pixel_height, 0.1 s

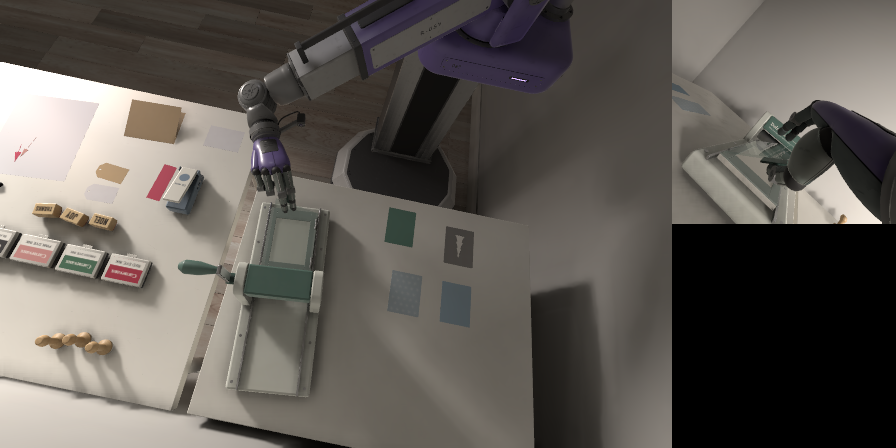R -55 634 286, 18 69 -70, 17 -73 -66, 45, tips 14 18 122, 24 77 123, 6 78 123, -9 31 78, -18 32 70. Camera 741, 7 93 35, 100 -8 0

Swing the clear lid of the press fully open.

R295196133500500500498t500502500i500500500m500500500r500500500l500500500
